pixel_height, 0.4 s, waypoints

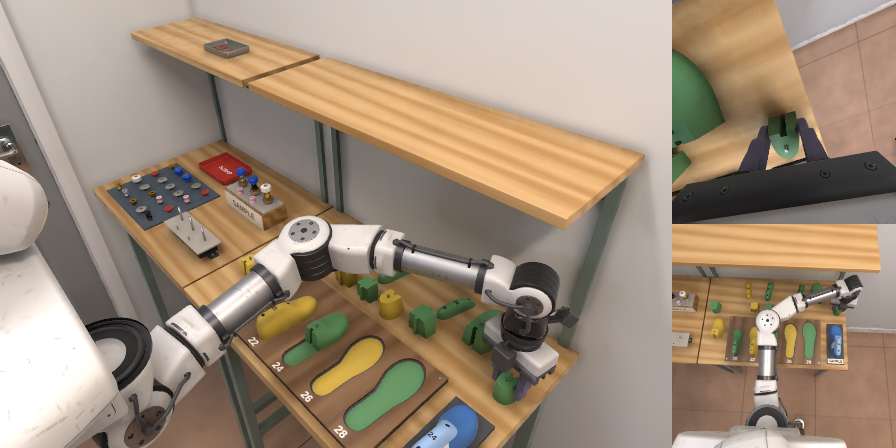R 259 736 512, 0 100 0, 53 0 -85, 38. Base. Camera 765, -3 59 81, 100 6 0

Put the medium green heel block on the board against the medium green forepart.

R509380035500500500494
